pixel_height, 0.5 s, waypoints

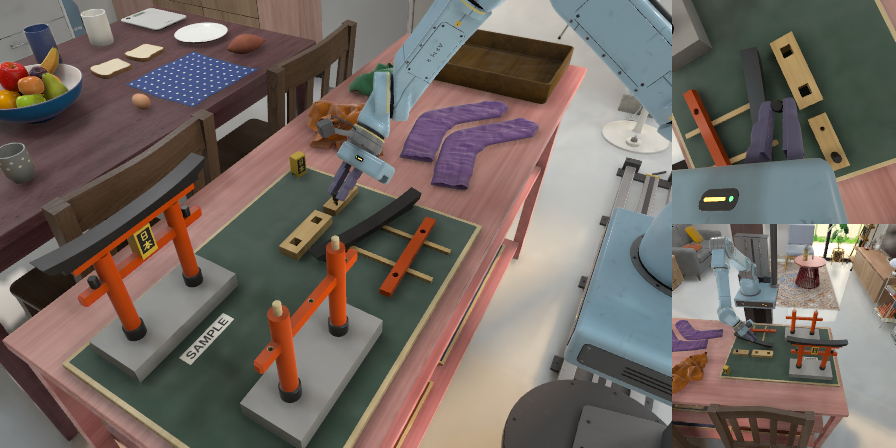R -14 557 728, -52 71 -48, -68 -1 74, 11. Base. Camera 660, -2 66 75, 100 3 0

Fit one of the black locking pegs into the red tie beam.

R343209199501476500489 B500500500
